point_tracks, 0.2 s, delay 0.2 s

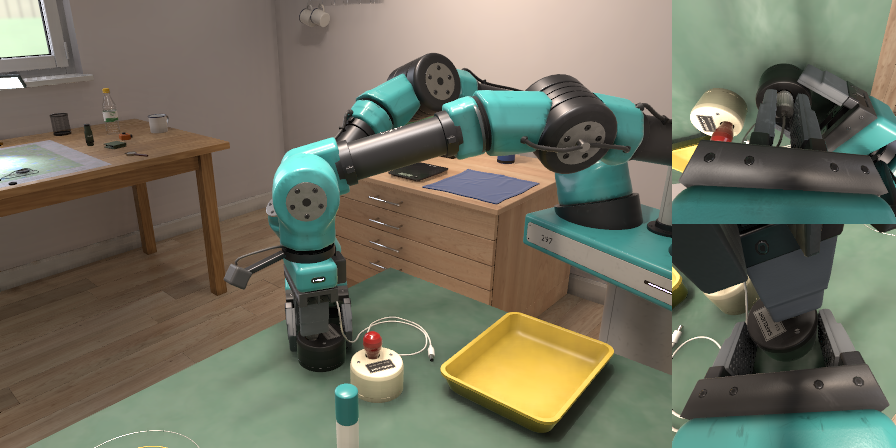R -23 163 816, 10 67 -74, -100 6 -8, 69. L -34 134 779, 2 93 37, -29 -35 89, 19. Camera 474, -3 -93 -36
0: (313.7, 274.1, 0.905)
1: (349.7, 332.0, 0.820)
2: (289.0, 336.8, 0.813)
10: (307.0, 240.2, 0.734)
11: (307.2, 312.0, 0.796)
12: (314.1, 326.0, 0.762)

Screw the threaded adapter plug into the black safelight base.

0: (313.7, 274.2, 0.905)
1: (345.5, 332.4, 0.819)
2: (293.7, 336.6, 0.814)
10: (306.8, 240.0, 0.734)
11: (305.8, 309.3, 0.803)
12: (315.4, 328.7, 0.755)
